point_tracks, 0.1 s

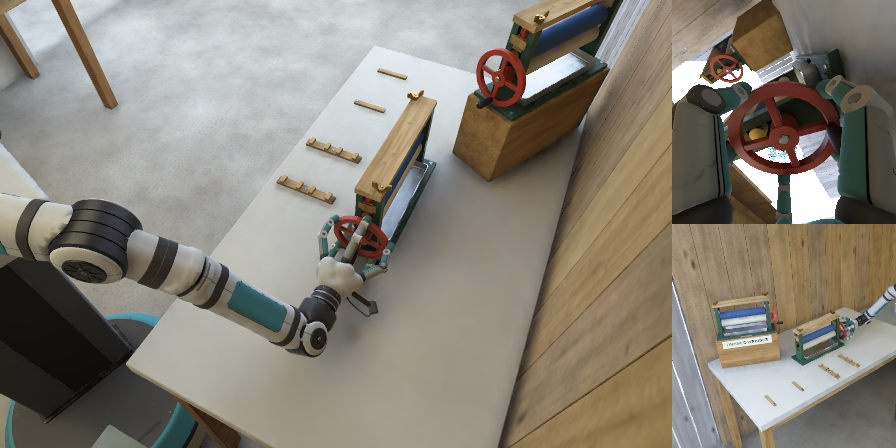R 52 33 1020, 45 -72 53, -88 -26 39, 120, tips 0 -69 147, 66 -22 146, 41 55 147, -39 55 147, -67 -21 147. Base. Camera 928, 0 -59 -80
0: (334.5, 281.4, 0.957)
1: (388.6, 247.2, 0.993)
2: (330.7, 229.7, 1.048)
3: (0.000, -0.069, 0.147)
4: (0.066, -0.022, 0.146)
5: (0.041, 0.055, 0.147)
6: (-0.039, 0.055, 0.147)
7: (-0.067, -0.021, 0.147)
base: (0.000, 0.000, 0.000)

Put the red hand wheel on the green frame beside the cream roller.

0: (334.4, 281.5, 0.956)
1: (388.6, 247.4, 0.992)
2: (330.5, 229.8, 1.047)
4: (0.066, -0.022, 0.147)
5: (0.040, 0.055, 0.147)
6: (-0.040, 0.054, 0.147)
